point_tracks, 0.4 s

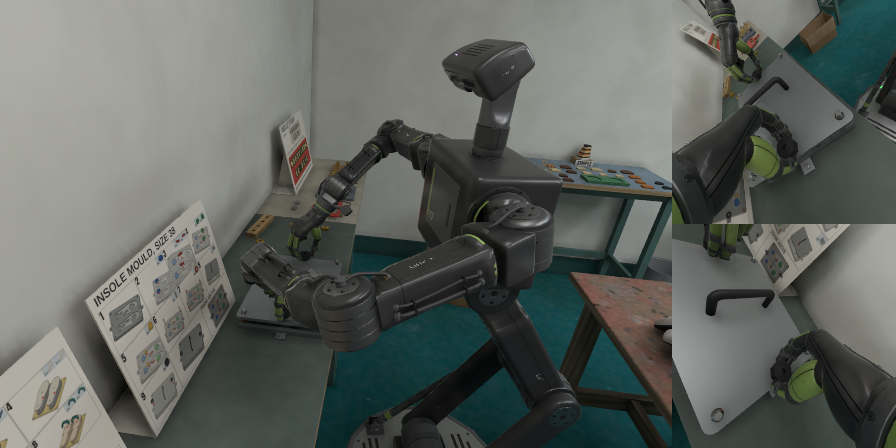R -93 91 1263, -5 90 44, -90 16 -41, 26, tips 15 26 124, 24 66 125, 7 68 126, -10 42 56, -22 42 51. L -128 210 1015, -6 90 44, -19 42 -89, 27, tips 16 -25 124, 24 -67 125, 7 -67 125, -11 -43 55, -22 -42 51. Base. Camera 699, 5 -90 -44
0: (304.8, 217.4, 1.210)
1: (311.4, 251.8, 1.273)
2: (297.1, 254.6, 1.254)
3: (0.015, 0.026, 0.124)
4: (0.024, 0.066, 0.125)
5: (0.007, 0.068, 0.126)
6: (-0.010, 0.042, 0.056)
7: (-0.022, 0.042, 0.051)
10: (282.3, 267.5, 0.963)
11: (279.1, 315.6, 0.994)
12: (285.0, 303.8, 1.036)
13: (0.016, -0.025, 0.124)
14: (0.024, -0.067, 0.125)
15: (0.007, -0.067, 0.125)
16: (-0.011, -0.043, 0.055)
17: (-0.022, -0.042, 0.051)
base: (0.000, 0.000, 0.000)

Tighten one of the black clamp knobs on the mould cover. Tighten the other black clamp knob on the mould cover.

0: (304.4, 216.6, 1.211)
1: (309.0, 253.3, 1.261)
2: (299.0, 251.6, 1.267)
3: (0.016, 0.035, 0.122)
4: (0.023, 0.060, 0.124)
5: (0.006, 0.060, 0.123)
6: (-0.010, 0.042, 0.057)
7: (-0.021, 0.041, 0.052)
10: (281.7, 267.5, 0.963)
11: (275.9, 311.9, 1.006)
12: (287.8, 307.5, 1.024)
13: (0.014, -0.036, 0.121)
14: (0.023, -0.061, 0.124)
15: (0.006, -0.064, 0.124)
16: (-0.010, -0.043, 0.056)
